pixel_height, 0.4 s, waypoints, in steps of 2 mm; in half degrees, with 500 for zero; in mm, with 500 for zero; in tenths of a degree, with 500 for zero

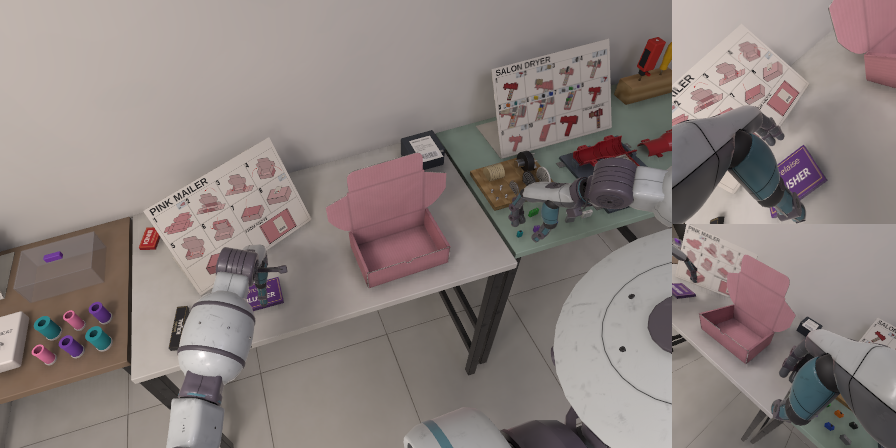R 380 967 752, -15 98 -9, -52 0 85, 41, tips 21 27 154, 30 89 155, 5 89 154. L -325 1086 719, -4 100 -4, 15 -3 -99, 109, tips 21 7 153, 30 -123 154, 6 -122 154. Base. Camera 2029, -8 77 64, 99 11 0

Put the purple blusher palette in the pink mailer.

R526226531t500500500 L255282468500489503499t500500500m500499500 B500500500
